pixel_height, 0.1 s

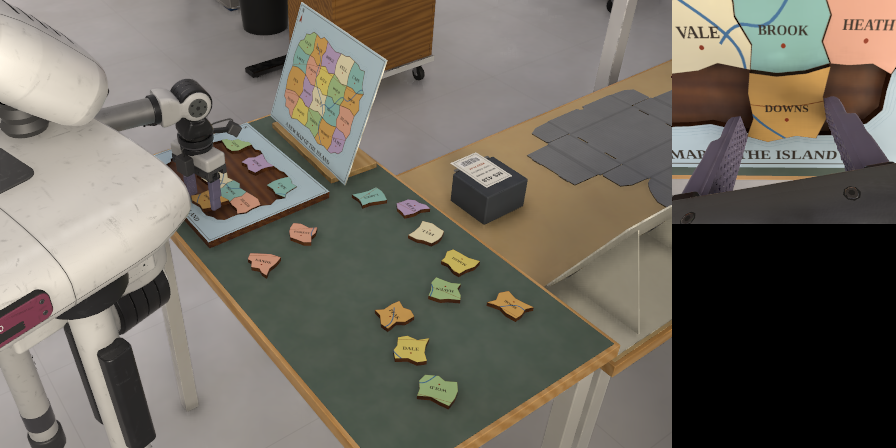R -277 941 1275, 0 100 0, 75 0 -66, 63. Base. Camera 973, 0 62 78, 100 1 0

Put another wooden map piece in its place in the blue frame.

R203196030500500500491 B500500500
